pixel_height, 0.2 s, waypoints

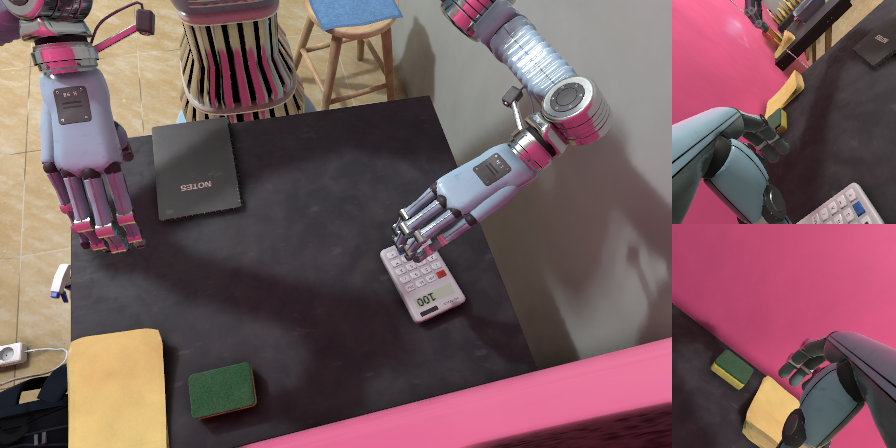R -235 539 280, 0 100 0, 23 0 -97, 108, tips 16 23 126, 25 155 127, 7 155 127, -11 156 122, -28 156 103. L 202 628 294, 5 99 -11, 89 0 45, 108, tips 16 -24 126, 25 -155 127, 7 -155 127, -12 -156 122, -28 -156 103. Camera 774, 6 91 42, 100 -7 0

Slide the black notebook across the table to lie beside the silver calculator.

R130191228500493500500 L436223147t500502500i500500500m500500500r500500500l499500501
